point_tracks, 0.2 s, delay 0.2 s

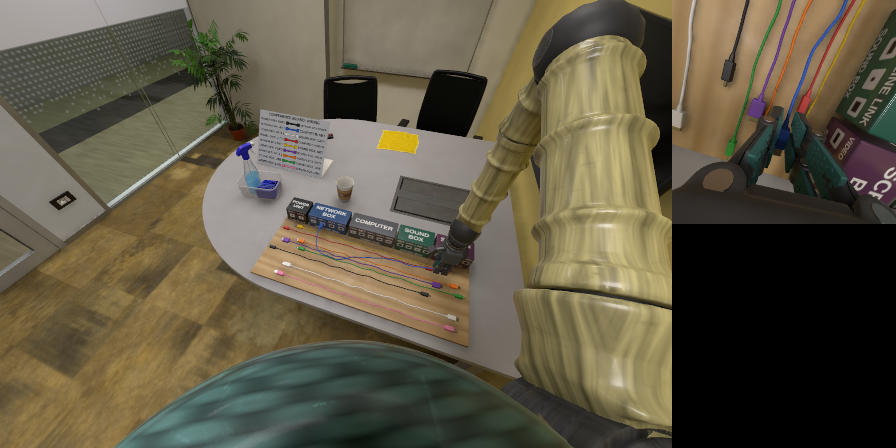R 397 167 937, 0 65 76, 25 -73 63, 14. Camera 887, 0 -66 -75
0: (451.4, 249.0, 0.847)
1: (440.1, 271.0, 0.927)
2: (440.0, 263.5, 0.948)

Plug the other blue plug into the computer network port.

0: (439.7, 241.0, 0.842)
1: (430.9, 262.4, 0.927)
2: (428.5, 258.0, 0.939)
